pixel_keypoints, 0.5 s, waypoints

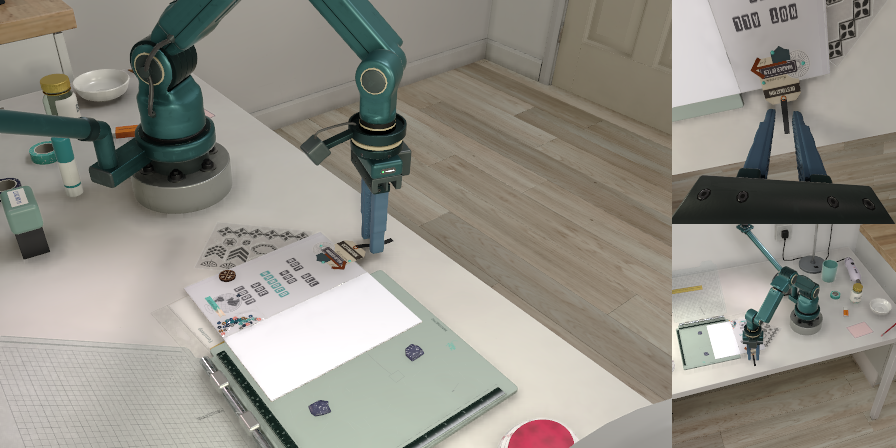R 49 17 904, 0 80 59, -30 -57 77, 22. Camera 1319, 0 -80 -59

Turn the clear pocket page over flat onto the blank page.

R539408504538529513533516495
